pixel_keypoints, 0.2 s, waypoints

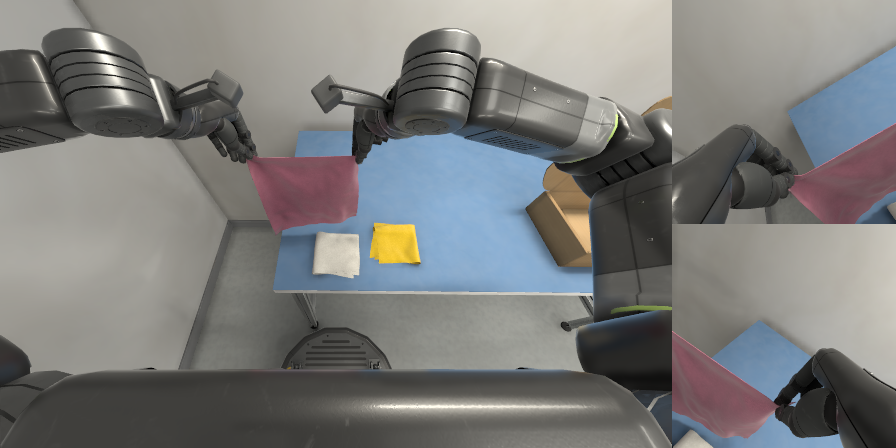R 41 -131 434, -15 47 87, -10 -88 46, 0, tips 11 43 124, 17 50 125, 6 45 63, -10 43 56, -22 42 51. L -172 -132 433, 15 46 87, 0 88 -47, 0, tips 17 -51 122, 23 -57 127, 5 -41 122, -13 -47 122, -28 -49 110. Base. Head 0 54. Camera 1376, 0 -55 -83

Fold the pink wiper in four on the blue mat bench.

R539308500521403500519392500t510540476i509460472m500500500r500500500l501499500 L370308500410402500412391500t504465477i495531485m501505497l500500500 B500500500 E500499
